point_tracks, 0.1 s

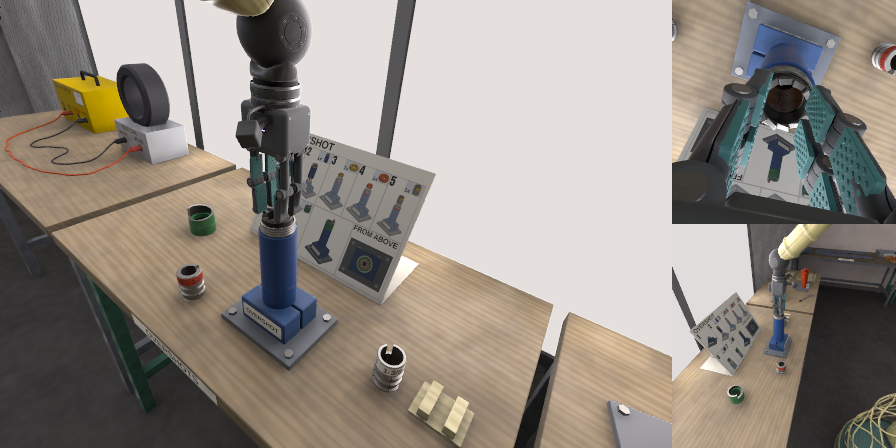R -90 -34 522, -8 85 53, -82 -35 45, 31. Camera 520, 7 -84 -53
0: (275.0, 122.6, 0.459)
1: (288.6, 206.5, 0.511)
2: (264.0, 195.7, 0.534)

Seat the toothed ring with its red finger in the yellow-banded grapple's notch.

0: (274.9, 122.4, 0.459)
1: (287.5, 205.7, 0.512)
2: (265.1, 195.9, 0.533)
